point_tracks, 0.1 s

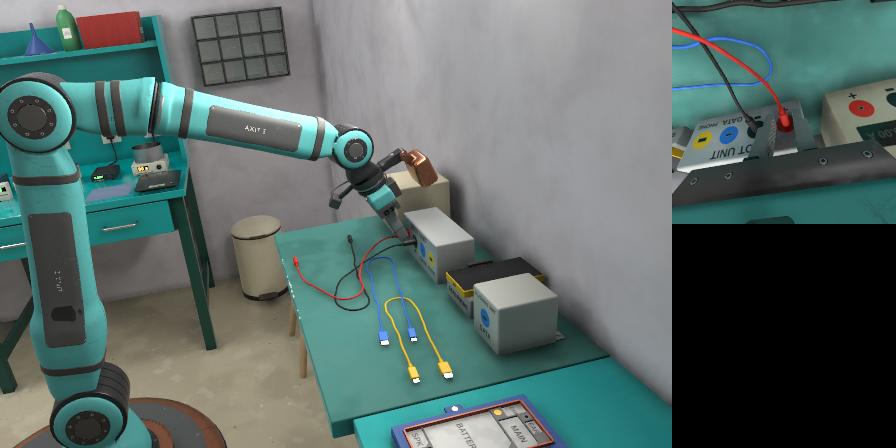R 137 15 1172, 50 76 41, -22 -35 91, 24. Camera 529, -10 -92 -38
0: (372.0, 186.3, 1.122)
1: (401.6, 233.6, 1.152)
2: (395.0, 226.2, 1.192)

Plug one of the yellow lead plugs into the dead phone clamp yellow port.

0: (368.5, 179.5, 1.116)
1: (398.2, 227.8, 1.143)
2: (392.6, 220.4, 1.184)
